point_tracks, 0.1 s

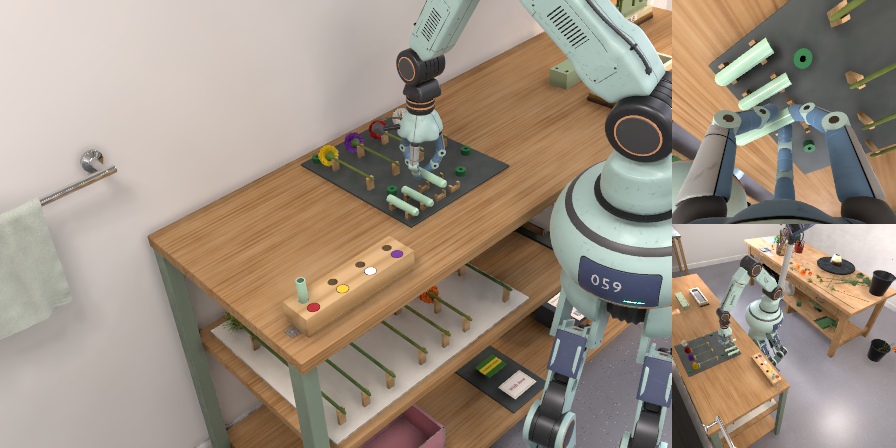R 182 -118 1717, 6 80 60, 35 -58 74, 14, tips 0 -16 146, 11 6 145, -13 9 146. Base. Camera 1001, -10 -80 -59
0: (419.2, 120.3, 1.645)
1: (416.7, 172.9, 1.704)
2: (420.8, 164.7, 1.729)
3: (0.000, -0.016, 0.146)
4: (0.011, 0.006, 0.145)
5: (-0.013, 0.009, 0.146)
base: (0.000, 0.000, 0.000)

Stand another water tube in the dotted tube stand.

0: (416.9, 124.5, 1.588)
1: (406.7, 172.9, 1.664)
2: (409.3, 167.5, 1.678)
3: (0.000, -0.007, 0.141)
4: (0.002, 0.002, 0.141)
5: (-0.003, -0.002, 0.139)
